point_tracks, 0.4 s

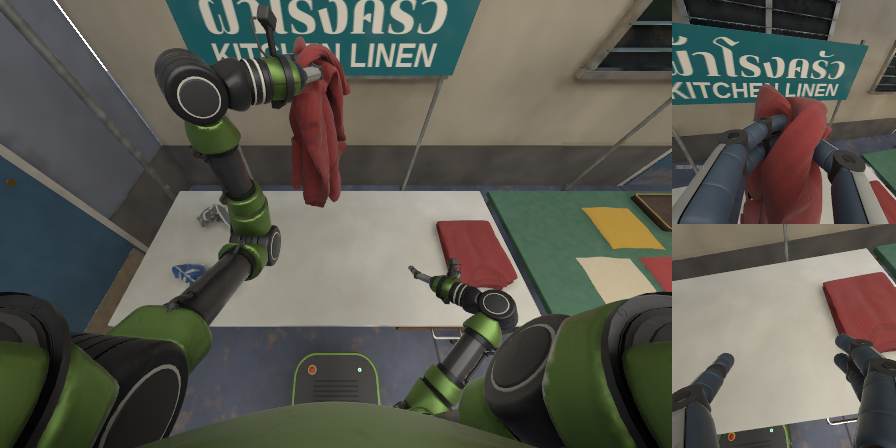R 319 155 747, 4 -19 98, 100 7 -3, 111, tips 0 -65 145, 12 63 147, -12 63 147. L -68 -314 448, 25 -66 71, 97 21 -14, 2, tips 0 15 146, 12 -4 147, -12 -5 146. Base. Head 0 55. Camera 1769, 0 -57 -82
0: (446.7, 286.1, 0.630)
1: (410.8, 268.0, 0.749)
2: (450.4, 270.9, 0.745)
3: (0.000, -0.065, 0.145)
4: (0.012, 0.063, 0.147)
5: (-0.012, 0.063, 0.147)
10: (274.7, 77.8, 0.363)
11: (306.3, 66.5, 0.447)
12: (295.8, 65.3, 0.450)
13: (0.000, 0.015, 0.146)
14: (0.012, -0.004, 0.147)
15: (-0.012, -0.005, 0.146)
base: (0.000, 0.000, 0.000)
head: (0.000, 0.961)

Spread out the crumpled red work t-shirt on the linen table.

0: (446.5, 286.3, 0.630)
1: (410.6, 268.0, 0.749)
2: (450.0, 270.8, 0.746)
10: (275.1, 77.8, 0.363)
11: (306.2, 66.4, 0.447)
12: (296.7, 65.3, 0.450)
13: (0.000, -0.021, 0.125)
14: (0.012, 0.023, 0.131)
15: (-0.012, 0.021, 0.131)
